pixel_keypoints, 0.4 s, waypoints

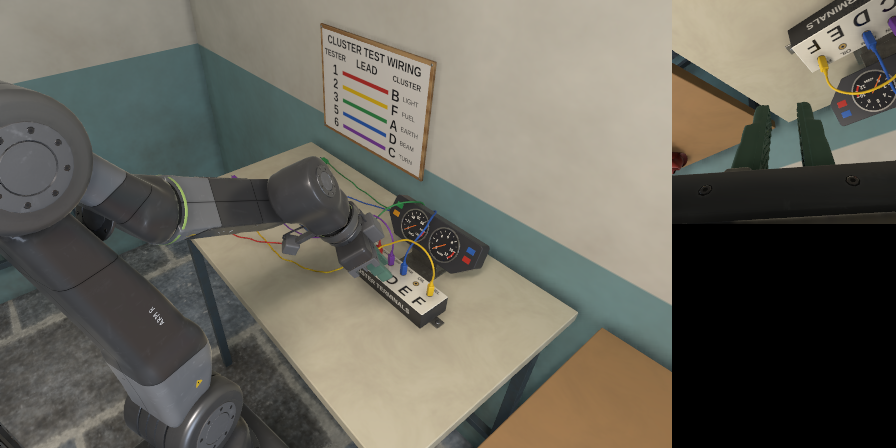R 78 74 765, 54 54 65, -16 -69 71, 20. Base. Camera 761, -2 -78 -62

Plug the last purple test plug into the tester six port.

R508507501547577501542550501 B509552500
